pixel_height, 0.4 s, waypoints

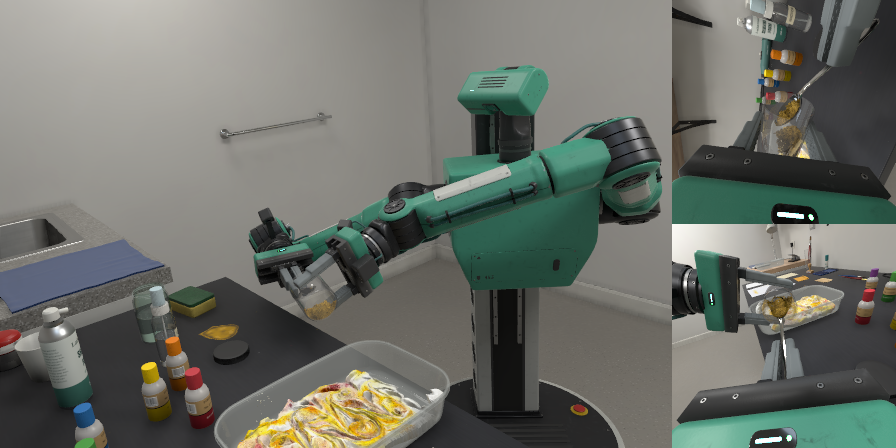R -109 384 867, 34 21 -92, -94 0 -35, 7. L -78 358 775, -80 37 -46, 32 93 19, 57. Camera 480, -3 29 96, 99 10 0

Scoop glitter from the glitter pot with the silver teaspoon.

R297284104511500504493 L310295122500500500483
